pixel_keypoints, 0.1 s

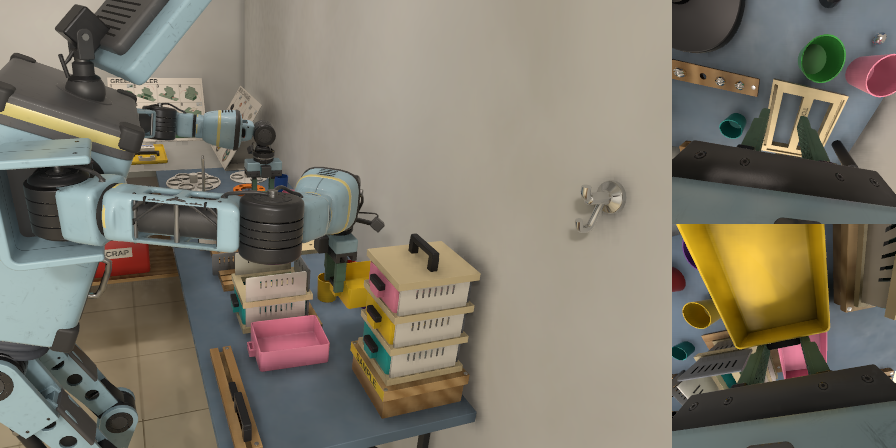R -5 122 1199, -6 91 40, 37 40 -84, 43. L -237 -90 1802, -7 91 40, 94 -7 34, 40. Base. Camera 738, 6 -91 -40

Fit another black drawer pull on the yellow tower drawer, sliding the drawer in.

R486478489479547486487564493 L427404500
